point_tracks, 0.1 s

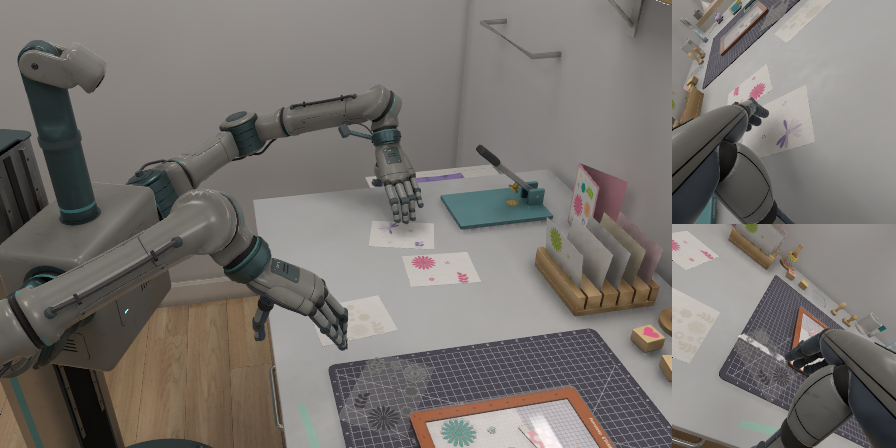R -49 151 901, 2 85 52, 100 -2 0, 93, tips 15 -10 122, 21 103 119, 4 105 123, -13 105 119, -28 101 98. L 112 -39 1417, 1 83 56, -26 -54 80, 93, tips 15 37 105, 21 -131 99, 4 -132 103, -13 -132 99, -32 -124 76. Camera 1508, -2 -85 -52
0: (295.8, 260.4, 0.838)
1: (259.9, 331.5, 0.901)
2: (340.4, 329.8, 0.901)
3: (0.015, -0.010, 0.122)
4: (0.021, 0.103, 0.119)
5: (0.004, 0.105, 0.123)
6: (-0.013, 0.105, 0.119)
7: (-0.028, 0.101, 0.098)
10: (387.9, 157.1, 1.350)
11: (377.7, 192.3, 1.462)
12: (394.5, 218.8, 1.372)
13: (0.015, 0.037, 0.105)
14: (0.021, -0.131, 0.099)
15: (0.004, -0.132, 0.103)
16: (-0.013, -0.132, 0.099)
17: (-0.032, -0.124, 0.076)

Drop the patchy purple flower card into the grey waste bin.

0: (295.6, 260.1, 0.838)
1: (259.7, 331.2, 0.901)
2: (340.2, 329.5, 0.901)
10: (391.2, 164.7, 1.329)
11: (380.5, 196.6, 1.445)
12: (395.7, 226.8, 1.358)
16: (-0.013, -0.133, 0.099)
